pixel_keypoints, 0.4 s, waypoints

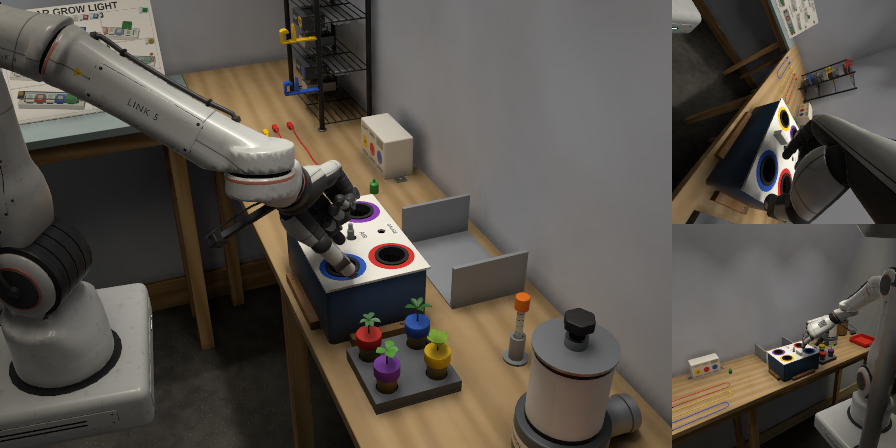R 8 42 1170, 56 65 51, -17 -52 84, 44, tips 21 22 177, 21 112 178, 8 62 105, -14 57 94, -31 56 84. Base. Camera 800, -3 -85 -52

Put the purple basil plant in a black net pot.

R485492441523607424533569426t500500500i500500500m500500500r500500500l500500500
